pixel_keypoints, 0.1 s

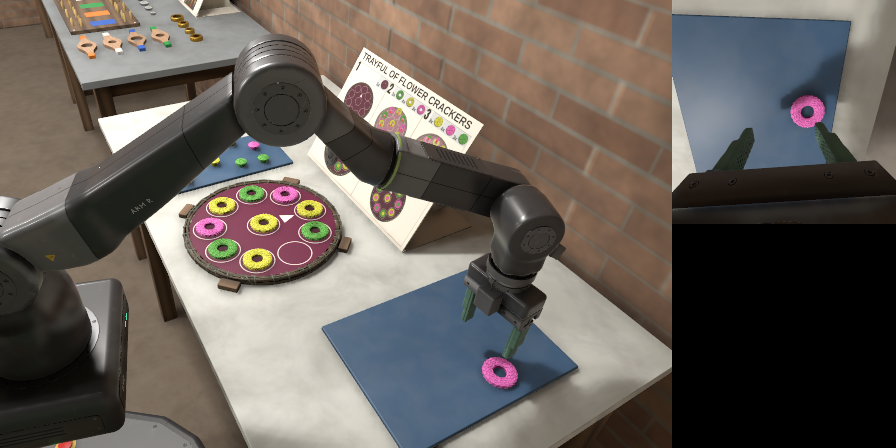R 244 172 849, -5 77 63, 58 54 -61, 78. Base. Camera 739, 4 -77 -63

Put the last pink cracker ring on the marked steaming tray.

R685611492642658493690720492 B500500500
